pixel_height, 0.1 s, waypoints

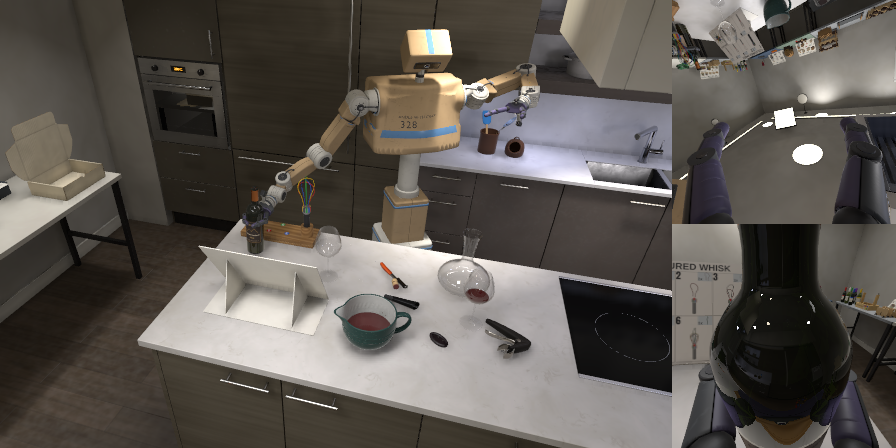R -337 1031 1620, -39 10 -92, -92 0 39, 16, tips 0 -22 144, 0 11 139. L 685 630 1827, -67 7 -73, 71 -20 -67, 126, tips 0 75 146, 0 -74 147. Base. Camera 1190, 1 53 85, 100 -2 0

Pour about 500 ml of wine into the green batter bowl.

R248224156501500500485t500533484i500469484 L504115560500500500500
